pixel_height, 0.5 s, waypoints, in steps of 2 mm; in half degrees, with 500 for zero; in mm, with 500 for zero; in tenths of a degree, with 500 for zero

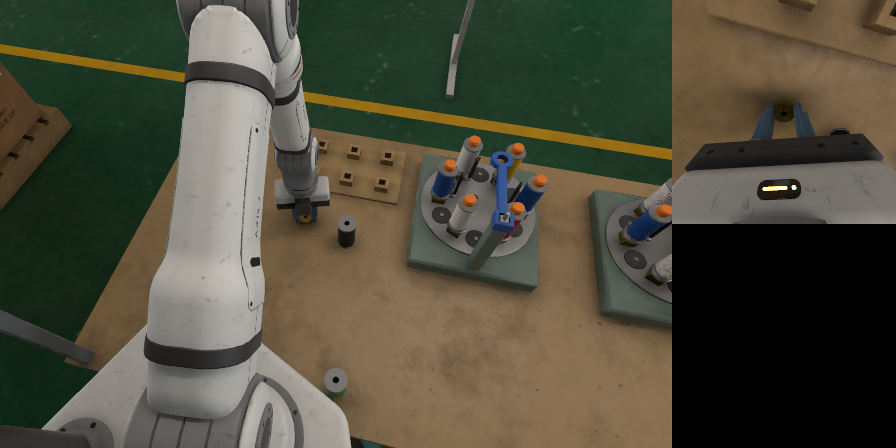R -74 790 486, 0 100 0, 100 0 9, 27. Base. Camera 1605, -1 86 51, 100 1 0

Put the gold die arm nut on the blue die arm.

R306207429500502500473 B500500500
